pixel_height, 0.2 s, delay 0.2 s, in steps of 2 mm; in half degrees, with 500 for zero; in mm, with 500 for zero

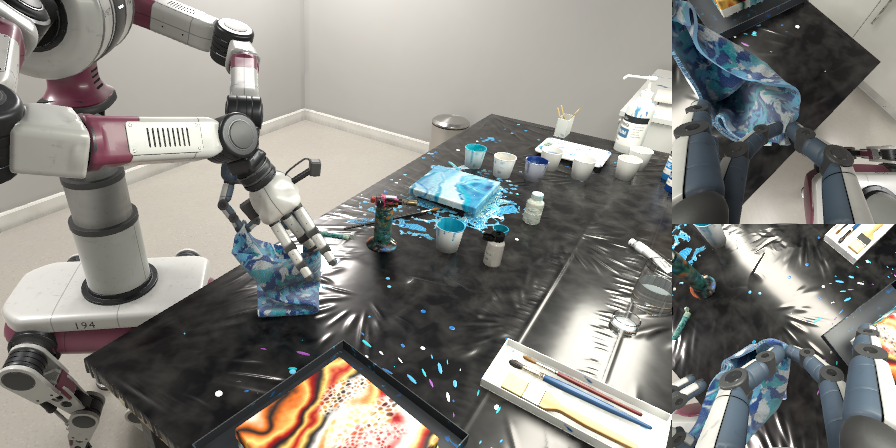R -32 466 715, 55 83 7, 19 -5 -98, 0, tips 0 -8 146, 23 87 142, 0 8 148, -23 87 141. L -173 504 832, 4 79 -61, -100 -1 -9, 1, tips 0 11 145, 23 -86 142, 0 -7 147, -23 -86 142. Camera 1396, 1 51 86, 100 -3 0

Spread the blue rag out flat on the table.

R306229494506522492500t500531480i500502499m500456467r500500500 L217192487489510498499t500471482i500499500m500543468r500499500
